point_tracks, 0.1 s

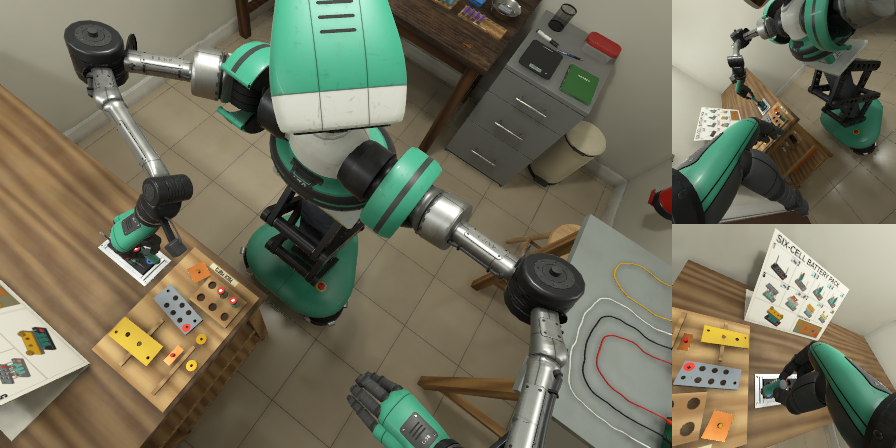R -412 62 751, -14 39 91, -91 32 -28, 3, tips 15 35 124, 15 62 125, 7 45 63, -10 42 56, -22 41 51. L 91 303 567, -15 39 91, 66 72 -20, 96, tips 15 12 123, 21 -106 124, 4 -106 125, -13 -107 122, -28 -104 102. Base. Camera 1798, 14 -39 -91
0: (123.1, 230.9, 0.641)
1: (151.8, 249.6, 0.754)
2: (140.5, 253.2, 0.747)
3: (0.015, 0.035, 0.124)
4: (0.015, 0.062, 0.125)
5: (0.007, 0.045, 0.063)
6: (-0.010, 0.042, 0.056)
7: (-0.022, 0.041, 0.051)
10: (417.0, 415.0, 0.458)
11: (415.0, 436.7, 0.556)
12: (366.3, 378.1, 0.579)
13: (0.015, 0.012, 0.123)
14: (0.021, -0.106, 0.124)
15: (0.004, -0.106, 0.125)
16: (-0.013, -0.107, 0.122)
17: (-0.028, -0.104, 0.102)
base: (0.000, 0.000, 0.000)

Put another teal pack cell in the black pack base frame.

0: (103.1, 214.4, 0.651)
1: (133.3, 235.2, 0.763)
2: (123.6, 238.2, 0.757)
3: (0.016, 0.046, 0.120)
4: (0.017, 0.051, 0.122)
7: (-0.021, 0.040, 0.051)
10: (416.8, 415.0, 0.459)
11: (415.0, 436.7, 0.556)
12: (366.3, 378.2, 0.579)
